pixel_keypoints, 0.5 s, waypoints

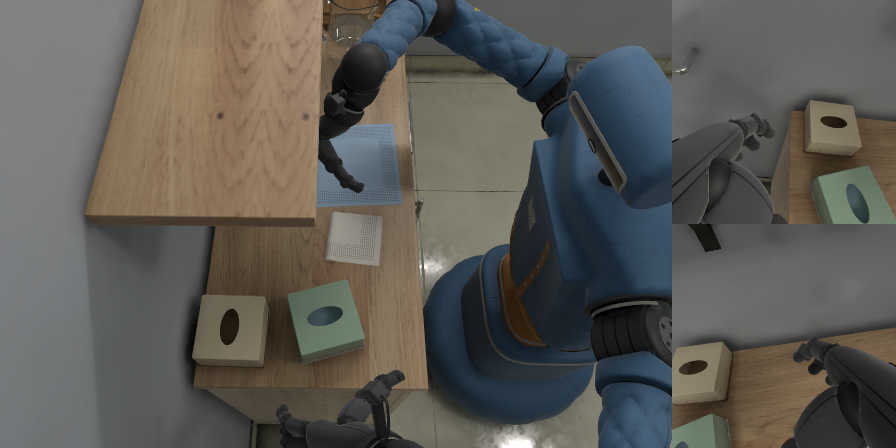R -35 -55 833, 10 94 33, -85 -8 51, 96, tips 17 -37 106, 32 130 106, 6 131 107, -21 131 104. L 8 230 662, 15 -26 95, 87 -43 -25, 96, tips 17 36 107, 32 -130 106, 6 -131 107, -20 -131 104. Camera 904, 1 -45 -89

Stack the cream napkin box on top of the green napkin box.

R442424553460526471421529503t500500500i500501501m500500501r500500500 L420843633457695554410740594t500501499i500500500m500500500r500500500
